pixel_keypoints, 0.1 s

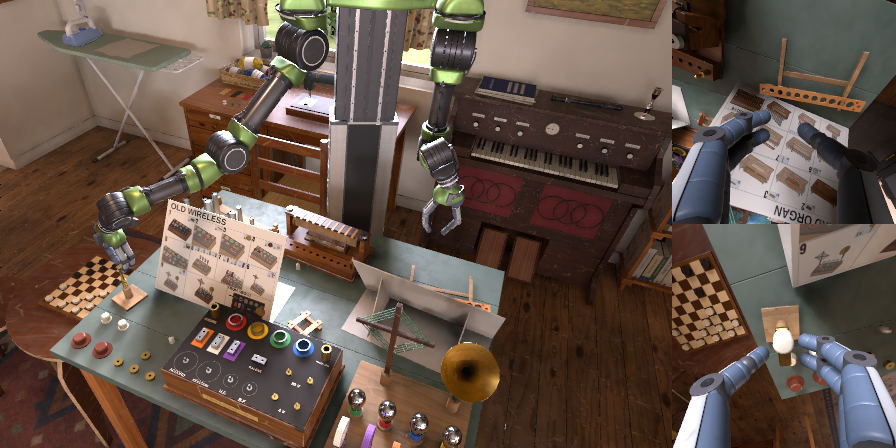R -650 118 1362, -2 80 59, 83 34 -44, 32, tips 0 -25 146, 12 24 147, -12 24 147. L 308 13 1375, -20 86 47, 97 25 -5, 29, tips 0 24 145, 12 -23 147, -12 -23 147. Base. Camera 1133, 3 -77 -64

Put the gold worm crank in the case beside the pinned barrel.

R275510500282553498290561502t500505500i500494500m500495500 L611453500608509500590501500t500499500i500500500m500500500 B500500500
